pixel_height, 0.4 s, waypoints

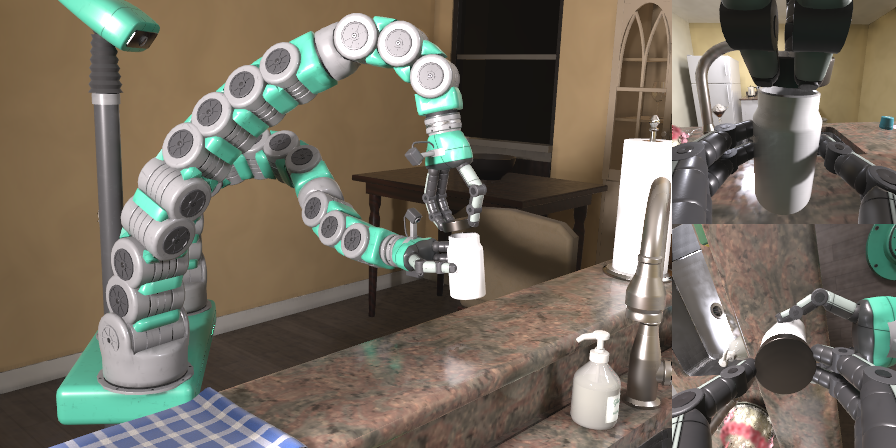R 212 245 1234, 19 97 -15, -53 23 81, 47, tips 0 -32 145, 12 32 146, -12 31 146. L 223 320 1231, 65 -7 -76, -76 6 -65, 52, tips 0 37 145, 12 -33 146, -12 -33 146. Camera 430, 0 20 98, 100 -2 0

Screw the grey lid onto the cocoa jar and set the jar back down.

R458220182500500500485t500531488i500473493m500474492 L463262110500500500485t500467489i500525493m500527492
